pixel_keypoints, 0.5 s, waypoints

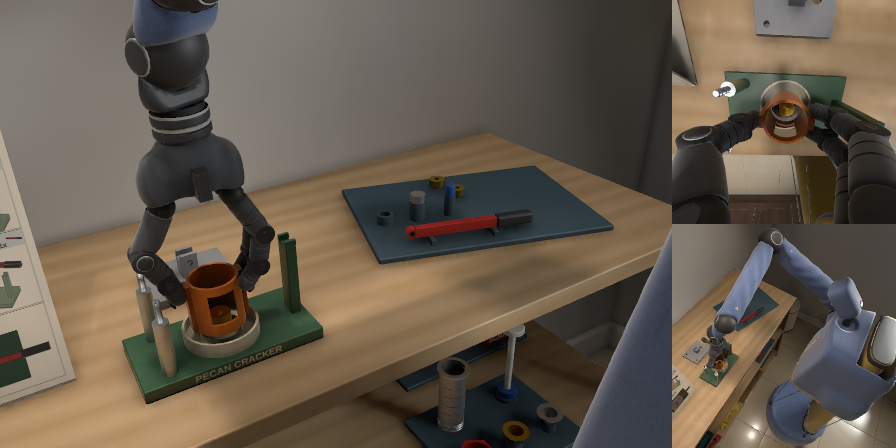R -145 63 725, 6 87 49, 88 -27 39, 58, tips 0 -41 176, 15 42 178, -15 38 178. Camera 481, -4 -89 -46

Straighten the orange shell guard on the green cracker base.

R361436508349589505401566500t500515497i500486498m500491498
